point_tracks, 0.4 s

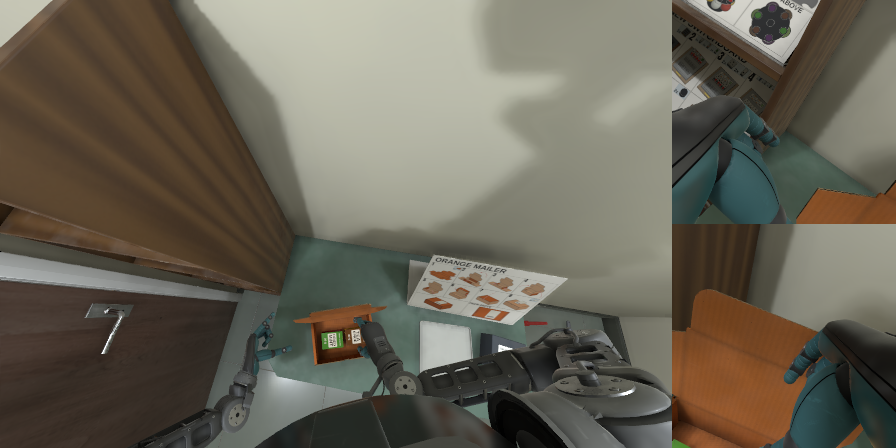R 68 339 686, -30 32 90, -14 -95 29, 44, tips 15 7 124, 15 87 125, 6 44 74, -10 40 66. L -182 347 725, 73 -26 64, 55 77 -31, 72, tips 15 12 123, 15 -105 124, 6 -43 74, -10 -40 66. Base. Head -12 69. Camera 1809, 0 -36 -93
0: (375.4, 339.2, 0.579)
1: (359.2, 345.0, 0.677)
2: (355.6, 322.4, 0.696)
3: (0.015, 0.007, 0.124)
4: (0.015, 0.087, 0.125)
5: (0.006, 0.044, 0.074)
6: (-0.010, 0.040, 0.066)
10: (242.2, 353.8, 0.649)
11: (285.7, 343.6, 0.711)
12: (272.3, 317.5, 0.739)
13: (0.015, 0.012, 0.123)
14: (0.015, -0.105, 0.124)
15: (0.006, -0.043, 0.074)
16: (-0.010, -0.040, 0.066)
base: (0.000, 0.000, 0.000)
head: (-0.211, 1.201)

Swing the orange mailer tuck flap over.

0: (386.6, 325.8, 0.545)
1: (356.9, 329.6, 0.635)
2: (354.7, 314.1, 0.644)
3: (0.015, 0.022, 0.124)
4: (0.015, 0.073, 0.125)
5: (0.007, 0.044, 0.075)
10: (242.3, 353.7, 0.649)
11: (285.8, 343.5, 0.711)
12: (272.4, 317.4, 0.739)
16: (-0.010, -0.040, 0.067)
